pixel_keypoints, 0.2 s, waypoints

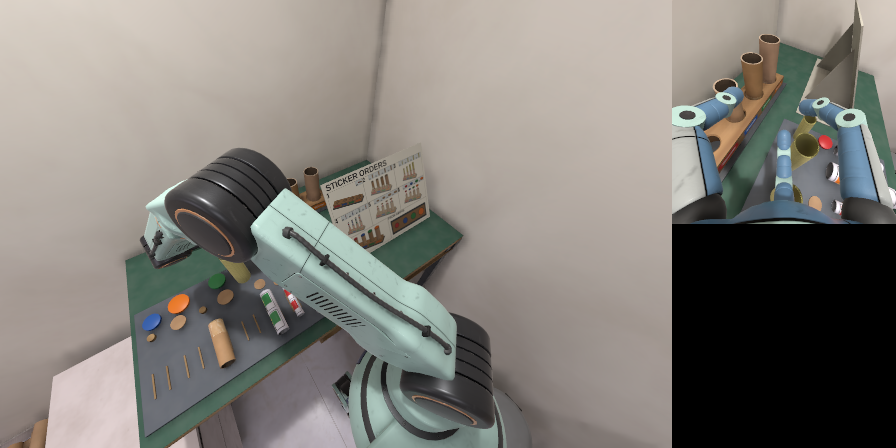R -221 -31 674, 59 -32 74, 65 73 -19, 61, tips 0 -58 146, 25 14 147, -25 14 147. Base. Camera 700, 0 -63 -77

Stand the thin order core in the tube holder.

R384518413419490442429523449t500500500i500501500m500500500
